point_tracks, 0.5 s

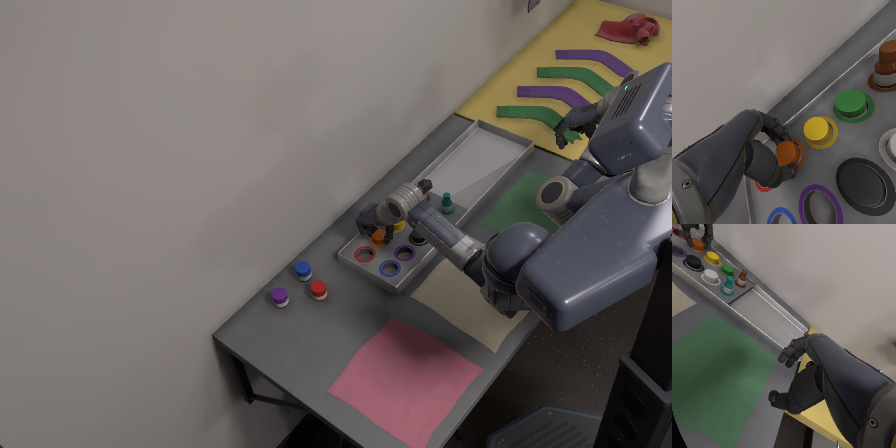R 598 -193 1797, 10 68 72, -78 -39 48, 46, tips 15 16 124, 24 77 125, 7 77 125, -10 40 66, -22 39 59. L 112 29 1849, 11 69 72, 68 48 -55, 31, tips 15 -23 124, 24 -68 125, 6 -69 125, -10 -43 56, -22 -42 51. Base. Camera 2207, -11 -68 -72
0: (581.1, 107.6, 1.710)
1: (586.8, 150.5, 1.781)
2: (561.8, 141.5, 1.812)
3: (0.015, 0.016, 0.124)
4: (0.024, 0.077, 0.125)
5: (0.007, 0.077, 0.125)
6: (-0.010, 0.040, 0.066)
7: (-0.022, 0.039, 0.059)
10: (375.3, 201.1, 1.762)
11: (385.6, 239.0, 1.834)
12: (371.3, 229.3, 1.863)
13: (0.015, -0.023, 0.124)
14: (0.024, -0.068, 0.125)
15: (0.006, -0.069, 0.125)
16: (-0.010, -0.043, 0.056)
17: (-0.022, -0.042, 0.051)
base: (0.000, 0.000, 0.000)

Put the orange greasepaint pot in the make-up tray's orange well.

0: (580.9, 107.7, 1.710)
1: (586.8, 150.5, 1.781)
2: (561.7, 141.5, 1.813)
7: (-0.021, 0.039, 0.058)
10: (375.2, 201.6, 1.763)
11: (387.4, 240.7, 1.832)
12: (369.4, 228.5, 1.868)
13: (0.015, -0.014, 0.124)
14: (0.024, -0.077, 0.125)
15: (0.006, -0.078, 0.126)
16: (-0.010, -0.042, 0.058)
17: (-0.022, -0.041, 0.053)
